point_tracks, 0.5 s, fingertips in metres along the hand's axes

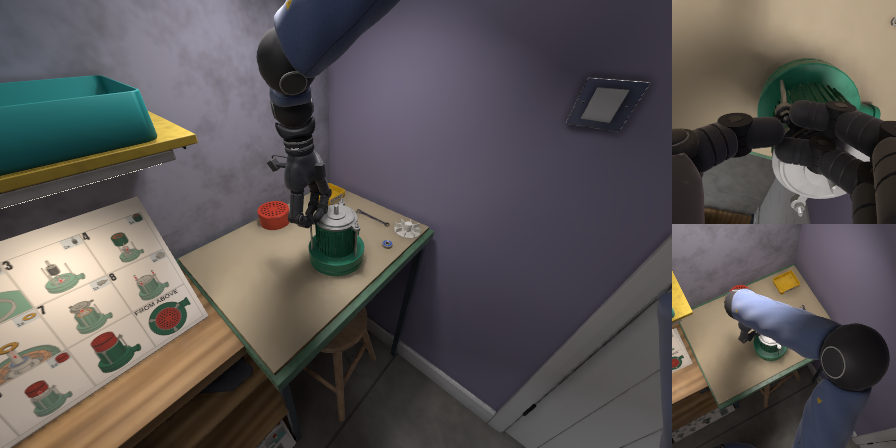R -58 -11 643, 9 79 61, 41 -59 70, 0, tips 0 -11 158, 15 13 162, -15 4 157. Base. Head -8 36. Camera 534, 0 -80 -59
0: (303.7, 174.9, 0.570)
1: (309.5, 220.9, 0.636)
2: (313.3, 216.2, 0.650)
3 thumb: (0.000, -0.011, 0.158)
4 index: (0.015, 0.013, 0.162)
5 middle: (-0.015, 0.004, 0.157)
base: (0.000, 0.000, 0.000)
head: (-0.147, 0.632)

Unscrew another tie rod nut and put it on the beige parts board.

0: (302.0, 175.2, 0.568)
1: (305.3, 221.4, 0.635)
2: (314.2, 216.7, 0.647)
3 thumb: (0.000, -0.017, 0.158)
4 index: (0.015, 0.018, 0.162)
5 middle: (-0.015, 0.011, 0.158)
head: (-0.145, 0.632)
